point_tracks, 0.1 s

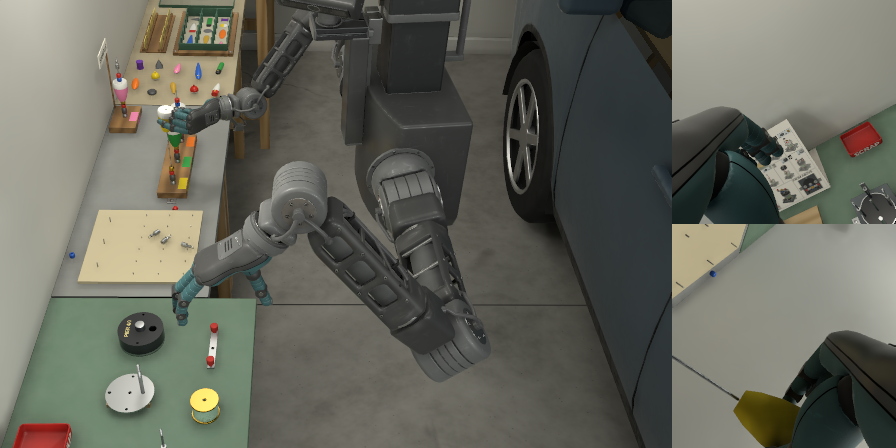R -436 -274 2066, -97 -18 15, -23 63 -74, 21, tips 15 21 124, 15 69 125, 7 44 64, -10 42 57. L -159 112 1148, -4 76 65, 99 -7 14, 96, tips 15 12 123, 21 -106 124, 4 -106 125, -13 -107 122. Base. Camera 1389, 4 -76 -65
0: (209.3, 123.8, 2.047)
1: (168.0, 112.2, 2.081)
2: (161.9, 120.6, 2.051)
3: (0.015, 0.021, 0.124)
4: (0.015, 0.069, 0.125)
5: (0.007, 0.044, 0.064)
6: (-0.010, 0.042, 0.057)
10: (219.0, 238.4, 1.071)
11: (264.6, 297.8, 1.156)
12: (182.7, 304.6, 1.141)
13: (0.015, 0.012, 0.123)
14: (0.021, -0.106, 0.124)
15: (0.004, -0.106, 0.125)
16: (-0.013, -0.107, 0.122)
base: (0.000, 0.000, 0.000)

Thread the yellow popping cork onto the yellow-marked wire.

0: (209.6, 125.9, 2.052)
1: (167.2, 116.0, 2.080)
2: (163.3, 121.4, 2.061)
3: (0.016, 0.030, 0.122)
4: (0.016, 0.060, 0.124)
10: (219.2, 238.5, 1.071)
11: (264.7, 297.9, 1.157)
12: (182.8, 304.7, 1.141)
